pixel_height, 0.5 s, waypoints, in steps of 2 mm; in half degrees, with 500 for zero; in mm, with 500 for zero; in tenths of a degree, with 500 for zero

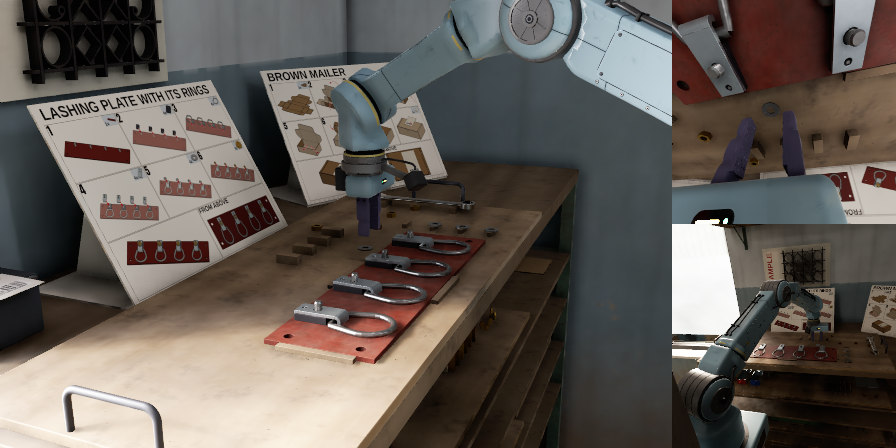R 40 313 1123, 1 100 1, -42 1 -91, 33. Base. Camera 1187, 0 26 96, 100 2 0

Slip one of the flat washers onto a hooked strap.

R360240425 B500500500
